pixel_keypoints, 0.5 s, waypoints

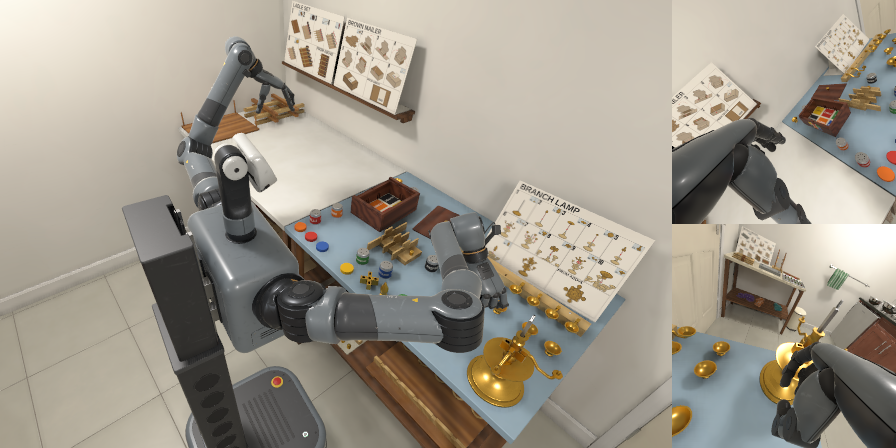R 416 208 1040, 14 71 69, 31 63 -71, 7, tips 17 30 108, 25 63 109, 6 44 75, -13 40 67. L -213 -407 1334, -4 77 64, -93 20 -31, 96, tips 17 13 122, 29 -106 123, 6 -107 125, -18 -107 121. Base. Camera 966, 5 -77 -63

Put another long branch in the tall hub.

R658567536651602530654610536t500500500i500499500m500500500r500500500 L437274500423329500455324500t500500500 B500500500
